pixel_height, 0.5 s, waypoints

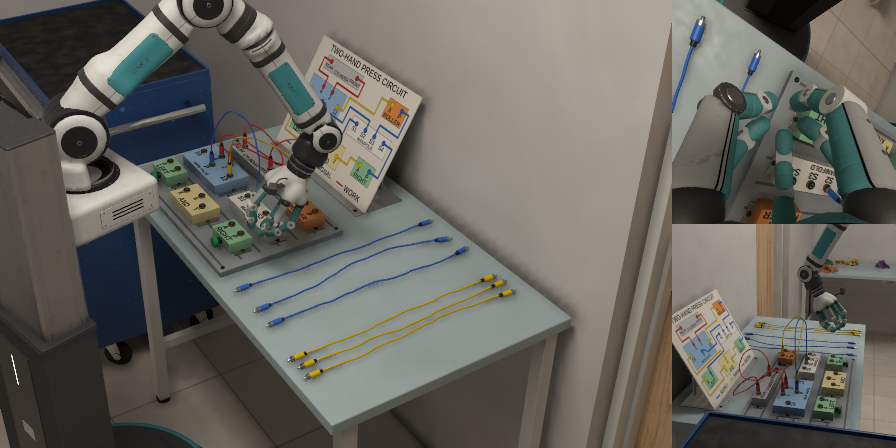R -160 1210 1818, -54 83 -16, -20 6 98, 29, tips 0 -22 146, 21 -7 147, 13 18 146, -13 19 147, -21 -7 147. Base. Camera 1346, 0 55 83, 100 0 0

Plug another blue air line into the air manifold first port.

R266257066477485513501t500500500i500500500m500500500r500500500l499500500 B500500500
